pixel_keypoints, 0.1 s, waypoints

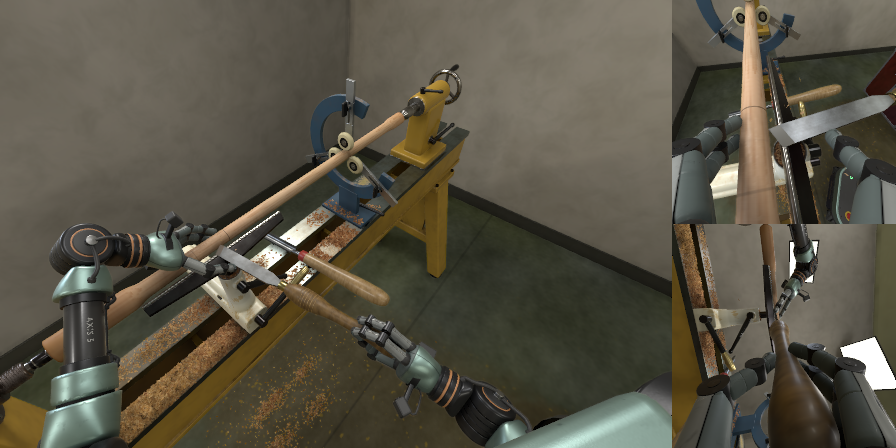R 44 195 568, -84 -48 27, 13 -65 -75, 12, tips 0 -15 143, 12 13 144, -12 15 146. L -255 58 673, 61 7 79, 61 60 -52, 91, tips 0 55 146, 12 -53 146, -12 -53 147. Base. Head -17 46. Camera 1659, 0 -70 -72

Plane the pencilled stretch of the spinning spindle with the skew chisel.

R582715503523660495524653510t500521490i500486494m500480491 L326539505393562510375520499t500500500i500504501m500502500 B500500499 E497499
